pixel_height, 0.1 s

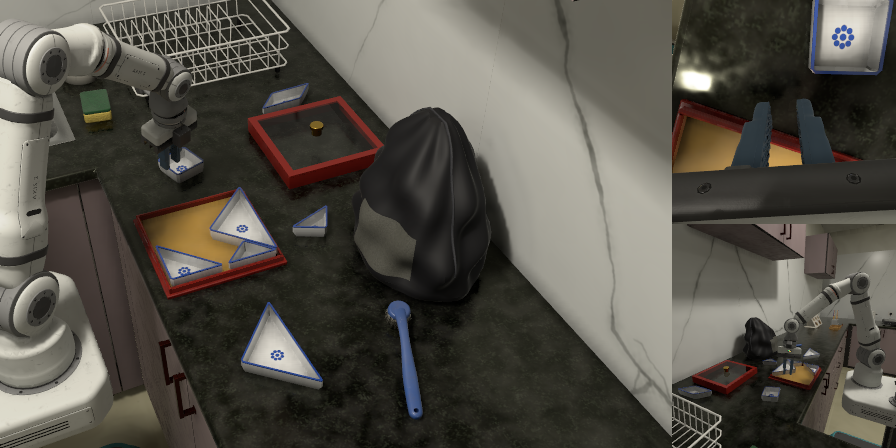R -313 1067 1411, -11 98 17, 62 -7 78, 20. Base. Camera 1166, 2 66 75, 100 -3 0

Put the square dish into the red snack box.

R167150086508507516500 B500500500
